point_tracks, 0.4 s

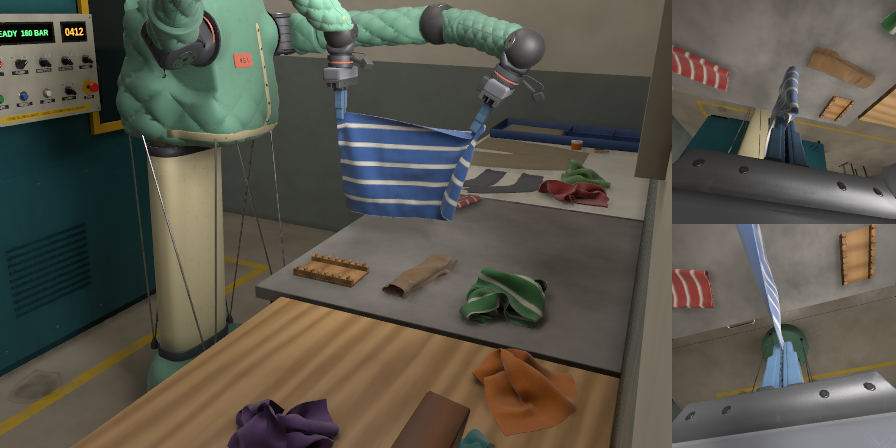R 13 -288 1682, 0 95 31, -46 28 -85, 2. L 334 -232 1528, -42 77 48, -45 28 -85, 2. Base. Camera 1393, 2 -95 -32
0: (339.9, 66.4, 1.645)
1: (341.8, 112.8, 1.691)
2: (338.1, 113.9, 1.673)
10: (502.4, 81.5, 1.470)
11: (473.7, 126.3, 1.518)
12: (476.2, 124.9, 1.537)
base: (0.000, 0.000, 0.000)

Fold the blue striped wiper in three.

0: (325.8, 79.6, 1.614)
1: (326.9, 126.4, 1.660)
2: (323.3, 127.5, 1.643)
10: (492.9, 98.1, 1.438)
11: (463.9, 143.3, 1.486)
12: (466.3, 141.8, 1.503)
base: (0.000, 0.000, 0.001)
